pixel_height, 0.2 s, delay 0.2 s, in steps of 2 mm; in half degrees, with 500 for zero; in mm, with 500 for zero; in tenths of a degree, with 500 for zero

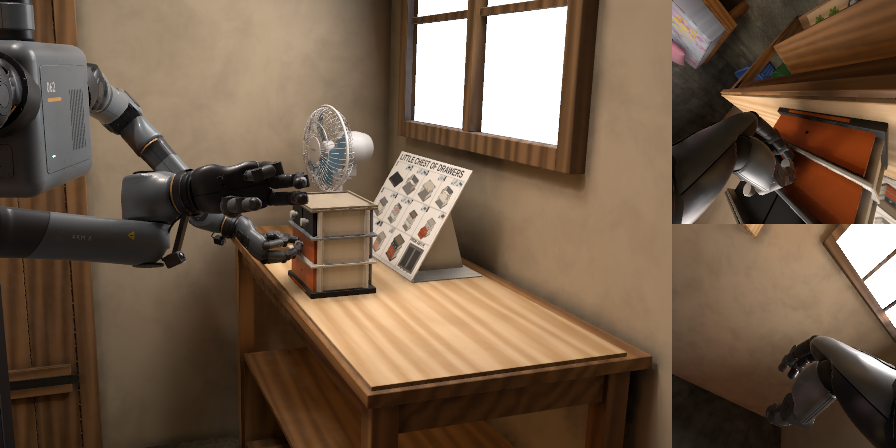R -75 164 917, 52 -12 -84, 83 -15 54, 50, tips 17 14 124, 27 80 125, 6 80 125, -13 40 67. L -92 403 1630, 95 1 32, -26 -53 80, 10, tips 16 -31 124, 24 -58 125, 6 -57 124, -14 -42 56. Base. Camera 1262, 0 21 98, 100 -1 0

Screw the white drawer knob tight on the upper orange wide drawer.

R275197549500500500501t500500500i500500500m500500500r500500500 L294244430542501513490t501489497i499507498m500504499r500500500 B500500500
